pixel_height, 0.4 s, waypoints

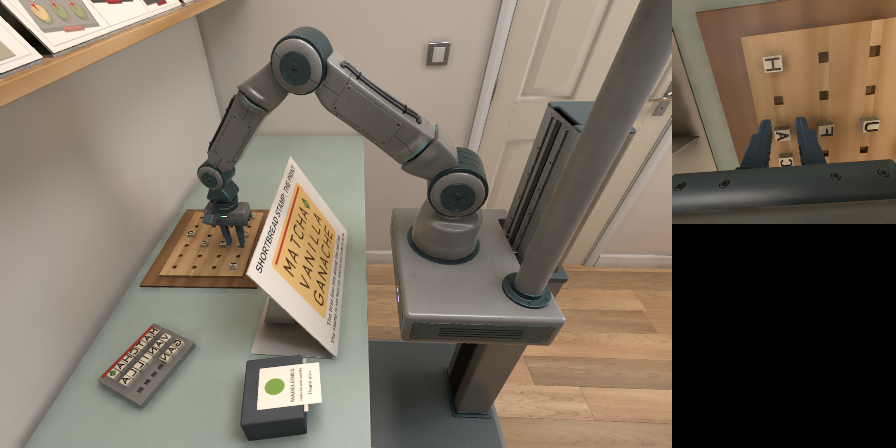R -300 649 724, -1 100 0, -100 -1 7, 26. Base. Camera 710, -2 64 77, 100 3 0

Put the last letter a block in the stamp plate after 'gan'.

R238238050501497500500 B501500500
